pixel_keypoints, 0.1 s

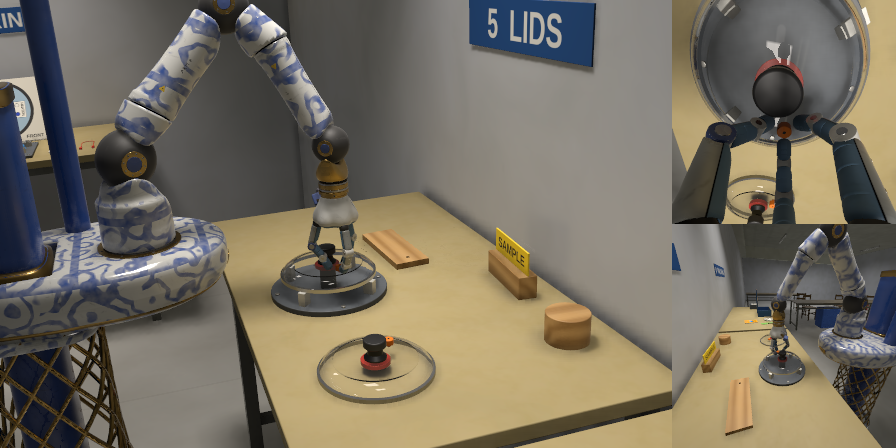R 6 81 1525, 6 94 34, 99 -3 -11, 26, tips 0 -21 146, 18 10 146, -18 11 146. Base. Camera 667, -7 -94 -33

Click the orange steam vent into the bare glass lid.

R498477500492559500511558501t500502500i498499500m501499500 B500500500
